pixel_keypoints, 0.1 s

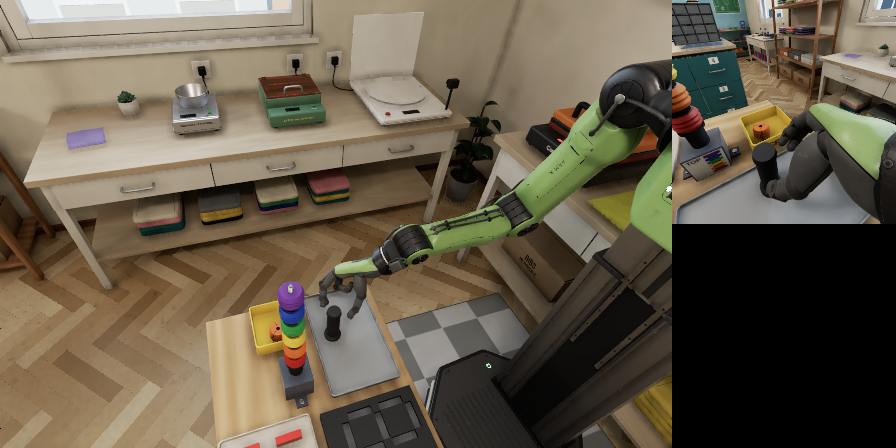R 5 188 856, -31 93 20, -88 -36 31, 51, tips 15 14 124, 24 79 125, 6 80 125, -10 41 66. Base. Camera 815, 5 -72 -69

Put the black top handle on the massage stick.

R514567511511646512486630508t500502500i500499500m500499500r500499500 B500500500
